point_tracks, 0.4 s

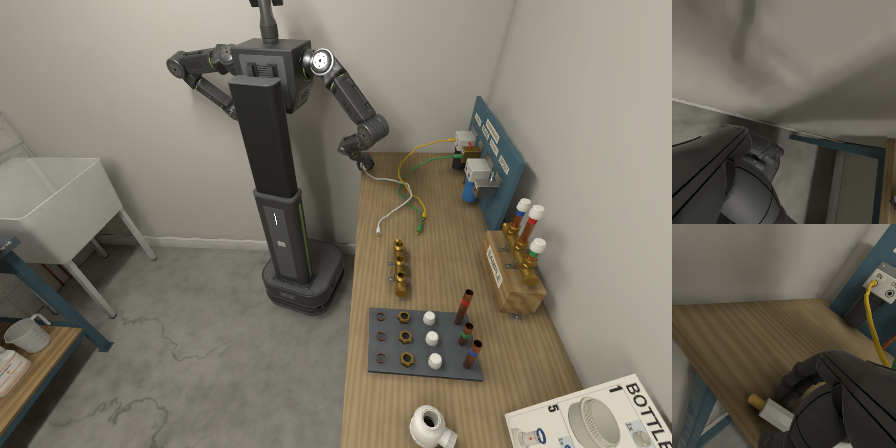R 149 -290 1615, 6 59 81, 97 -21 9, 32, tips 13 17 104, 20 62 105, 5 62 105, -9 33 56, -18 33 49. L -339 -467 1614, 88 46 -15, -1 -30 -95, 81, tips 13 10 103, 18 -89 104, 3 -90 105, -11 -90 102, -24 -88 86. Base. Camera 1723, -5 -75 -66
0: (364.2, 149.0, 1.518)
1: (358.9, 168.0, 1.613)
2: (368.7, 166.0, 1.617)
3: (0.013, 0.017, 0.104)
4: (0.020, 0.062, 0.105)
5: (0.005, 0.062, 0.105)
6: (-0.009, 0.033, 0.056)
7: (-0.018, 0.033, 0.049)
10: (250.2, 123.3, 1.633)
11: (267.4, 126.9, 1.566)
12: (271.5, 138.2, 1.662)
13: (0.013, 0.010, 0.103)
14: (0.018, -0.089, 0.104)
15: (0.003, -0.090, 0.105)
16: (-0.011, -0.090, 0.102)
17: (-0.024, -0.088, 0.086)
base: (0.000, 0.000, 0.000)

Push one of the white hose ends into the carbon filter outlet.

0: (364.2, 149.1, 1.519)
1: (361.8, 167.5, 1.614)
2: (365.6, 166.7, 1.616)
3: (0.016, 0.053, 0.091)
4: (0.018, 0.044, 0.101)
5: (0.005, 0.043, 0.099)
6: (-0.009, 0.033, 0.053)
7: (-0.018, 0.033, 0.047)
10: (250.2, 123.2, 1.633)
11: (267.4, 126.9, 1.566)
12: (271.5, 138.2, 1.662)
